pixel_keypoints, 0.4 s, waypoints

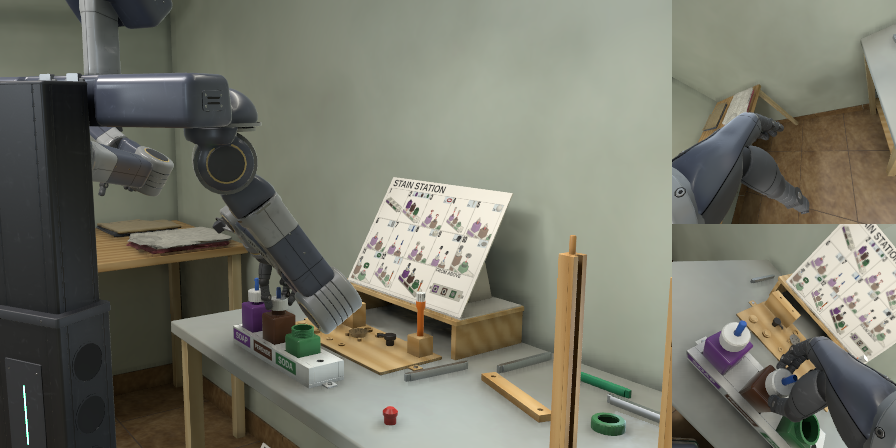R -126 167 1611, 0 99 17, 66 -13 74, 37, tips 16 20 124, 24 71 126, 5 72 125, -10 43 56, -22 41 51. L -577 -92 1957, 0 99 17, -45 15 -88, 96, tips 15 12 123, 21 -106 124, 4 -106 125, -13 -107 122, -28 -104 102. Base. Camera 564, 0 -99 -17

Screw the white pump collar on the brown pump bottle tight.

R441532500443620491442607508t500494500i500507500m501507500r500498506l500498505 L281379500267450500298443500 B500500500
